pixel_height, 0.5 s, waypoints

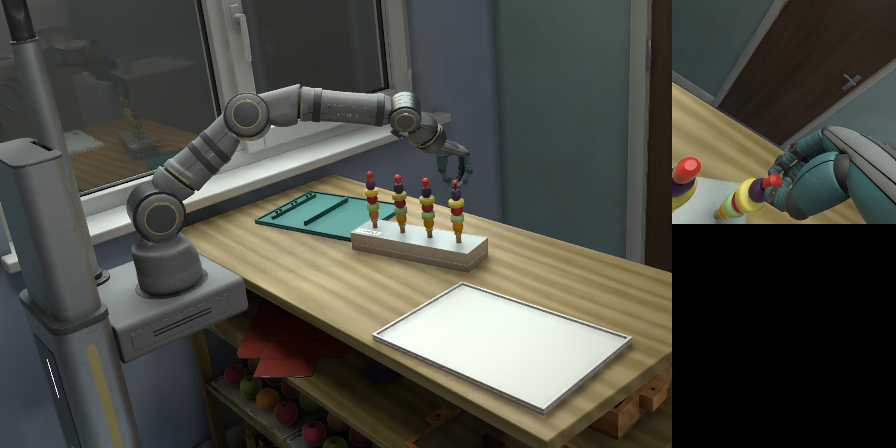R 191 559 1565, 2 100 6, 94 -3 35, 5, tips 13 30 104, 20 50 106, 5 44 105. Base. Camera 746, -5 37 93, 99 12 0

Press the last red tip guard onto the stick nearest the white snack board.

R455184183500500500501t500499500i500501500m500501500 B500500500
